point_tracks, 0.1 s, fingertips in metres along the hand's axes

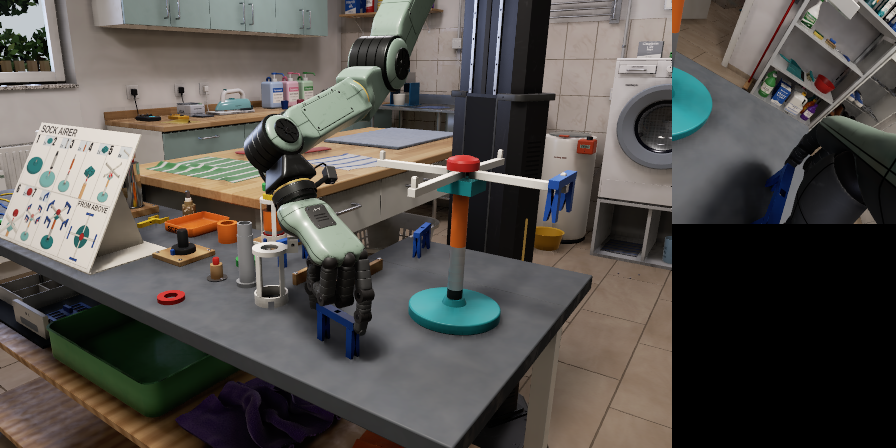R 1 125 782, 1 96 28, 63 22 -75, 53, tips 19 8 149, 19 108 150, 8 52 83, -13 48 74. Base. Camera 402, 0 -96 -28
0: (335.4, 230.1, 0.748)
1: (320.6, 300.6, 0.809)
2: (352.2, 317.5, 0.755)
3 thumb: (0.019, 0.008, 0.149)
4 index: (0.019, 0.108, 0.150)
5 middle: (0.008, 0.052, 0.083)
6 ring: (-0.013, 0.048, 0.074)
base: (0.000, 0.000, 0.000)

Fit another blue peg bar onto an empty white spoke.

0: (335.4, 230.0, 0.748)
1: (323.6, 302.2, 0.804)
2: (348.9, 315.7, 0.760)
3 thumb: (0.020, 0.021, 0.148)
4 index: (0.020, 0.096, 0.151)
5 middle: (0.008, 0.052, 0.079)
6 ring: (-0.013, 0.049, 0.071)
